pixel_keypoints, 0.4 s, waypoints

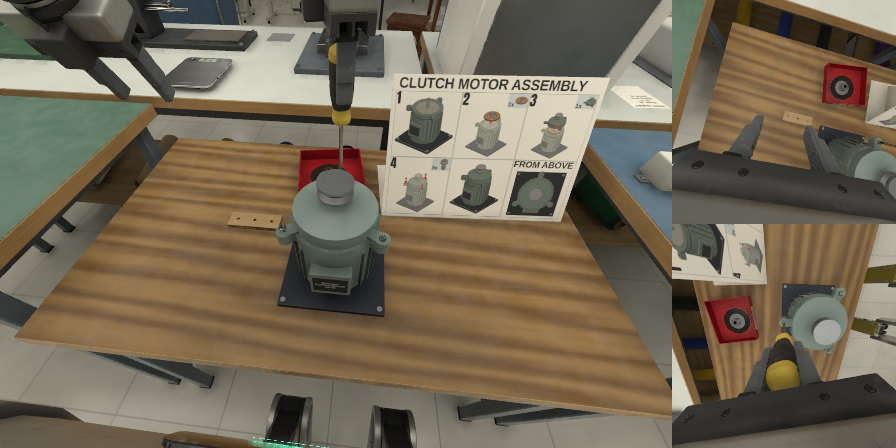R 8 -182 358, 0 63 77, 16 77 -62, 29. L -272 -189 376, 3 26 96, 100 6 -5, 56. Base. Head 6 51. Camera 490, 0 -63 -78

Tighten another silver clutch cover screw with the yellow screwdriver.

R507117477499284454510292513 L218161500 B500500500
